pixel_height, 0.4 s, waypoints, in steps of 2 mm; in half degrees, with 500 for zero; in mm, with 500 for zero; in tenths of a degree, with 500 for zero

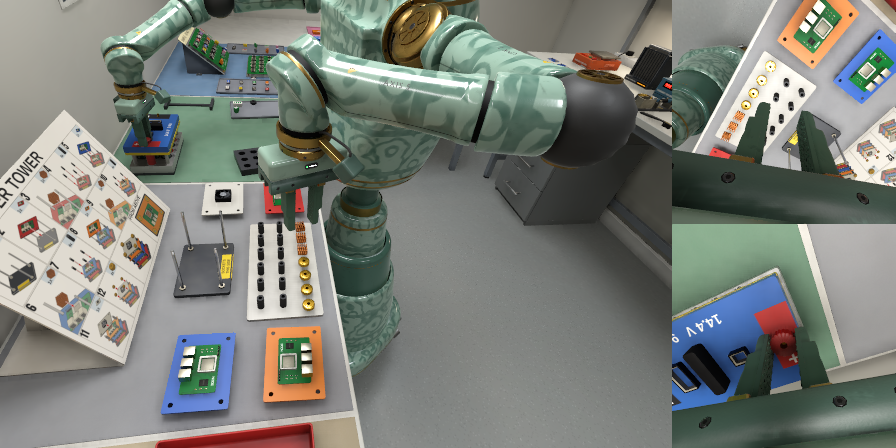R -467 521 898, 0 100 1, -1 1 -100, 23. L -21 363 429, 0 100 1, -87 0 -49, 28. Base. Camera 1488, 6 65 76, 100 -9 0

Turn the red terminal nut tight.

R145138483500533500494 L300217562 B500500500
